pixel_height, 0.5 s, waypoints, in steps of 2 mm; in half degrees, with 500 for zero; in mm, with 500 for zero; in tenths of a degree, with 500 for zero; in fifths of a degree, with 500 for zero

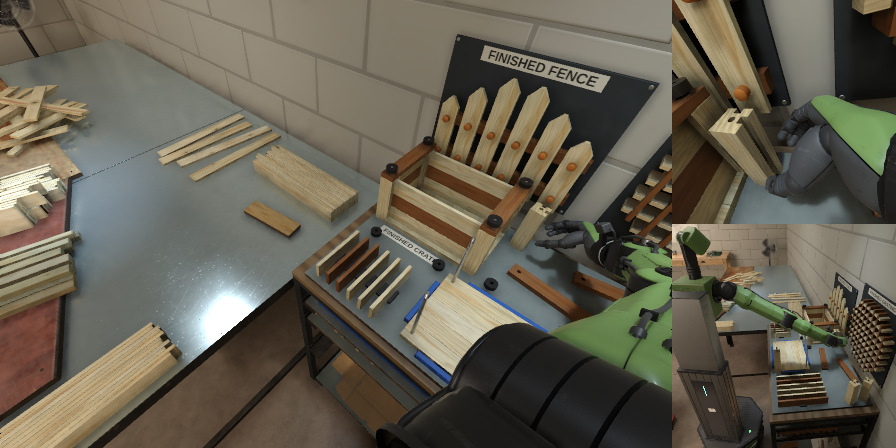R 541 621 536, -53 68 50, 73 5 69, 51, tips 15 14 124, 24 79 125, 6 79 126, -10 40 66. Base. Head -35 47. Camera 1550, 0 73 68, 100 0 0

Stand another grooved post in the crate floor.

R528231456502507494501t500500500i500500500m500500500r500500500 B500500500
